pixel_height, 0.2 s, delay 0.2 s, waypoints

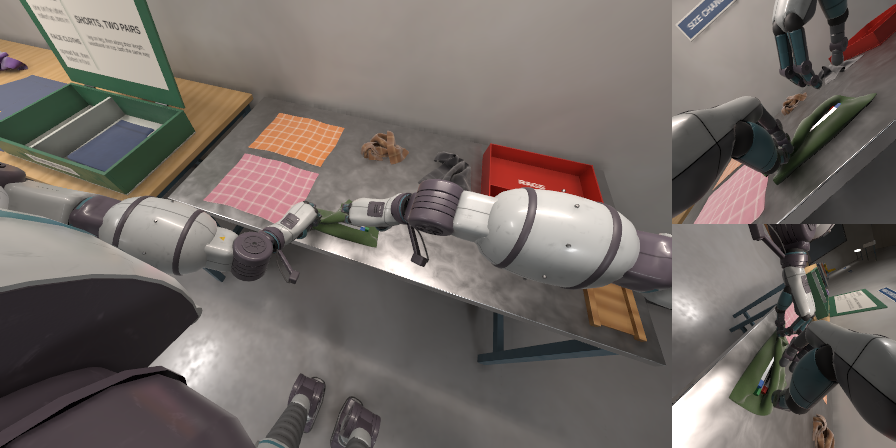R 87 557 366, 10 89 44, -97 -1 25, 45, tips 21 25 153, 30 90 155, 6 91 155. L -76 616 397, 15 87 47, -49 47 -73, 0, tips 21 -56 150, 32 -64 153, 6 -65 153. Base. Head 24 57. Camera 671, 0 84 54, 100 0 0

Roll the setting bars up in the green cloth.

R369211114485509509499t499500500i500500501m500500500 L310222054499500500500t504478489i496515492m501507497 E500500
